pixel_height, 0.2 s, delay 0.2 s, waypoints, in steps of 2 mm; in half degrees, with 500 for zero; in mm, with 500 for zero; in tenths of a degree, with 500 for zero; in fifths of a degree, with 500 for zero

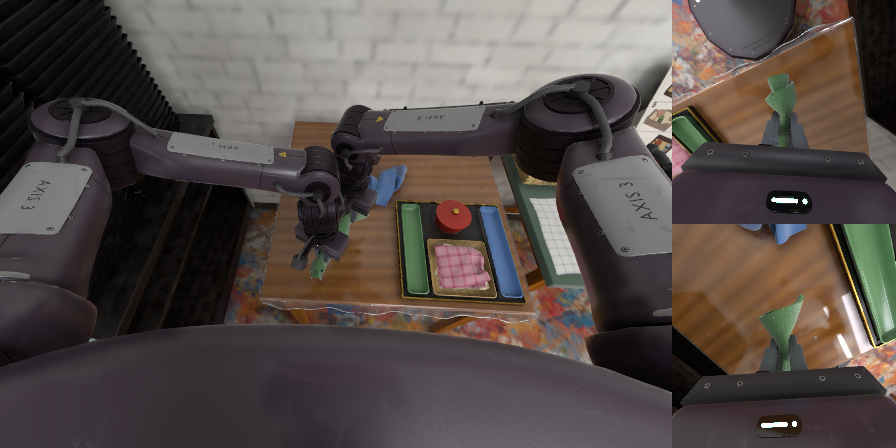R 37 610 374, 0 100 0, 85 0 -52, 13. L -31 610 261, -1 100 0, -85 0 52, 12. Base. Head 3 60. Camera 1432, 0 87 50, 100 0 0

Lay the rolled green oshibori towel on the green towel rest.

R352207411501470500498 L339250411501471500498 B500501500
